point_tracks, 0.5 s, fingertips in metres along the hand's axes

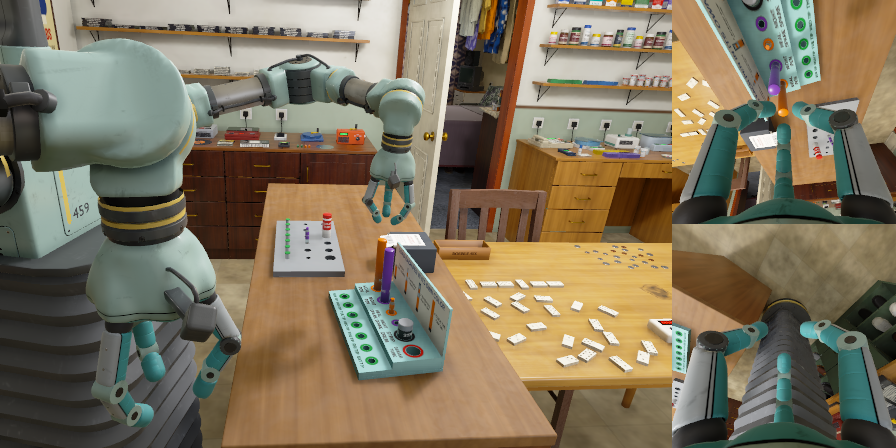R -149 142 405, -4 92 38, -99 3 -16, 43, tips 0 -29 147, 26 15 147, -25 15 146. L 108 -19 980, -7 88 48, -91 14 -39, 23, tips 0 20 147, 17 -10 147, -17 -10 146. Base. Camera 592, 4 -93 -37
0: (150.0, 263.1, 0.359)
1: (202.4, 381.6, 0.410)
2: (127.9, 387.5, 0.400)
3 thumb: (0.000, -0.029, 0.147)
4 index: (0.026, 0.015, 0.147)
5 middle: (-0.025, 0.015, 0.146)
10: (392.8, 161.4, 0.923)
11: (376.7, 215.6, 0.972)
12: (394.1, 212.9, 0.989)
13 thumb: (0.000, 0.020, 0.147)
14 index: (0.017, -0.010, 0.147)
15 middle: (-0.017, -0.010, 0.146)
base: (0.000, 0.000, 0.000)

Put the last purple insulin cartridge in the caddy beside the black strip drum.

0: (150.6, 262.4, 0.360)
1: (202.8, 381.0, 0.410)
2: (128.3, 386.8, 0.400)
10: (370.1, 155.0, 1.005)
11: (357.1, 207.2, 1.043)
12: (369.0, 202.7, 1.073)
15 middle: (-0.017, -0.010, 0.147)
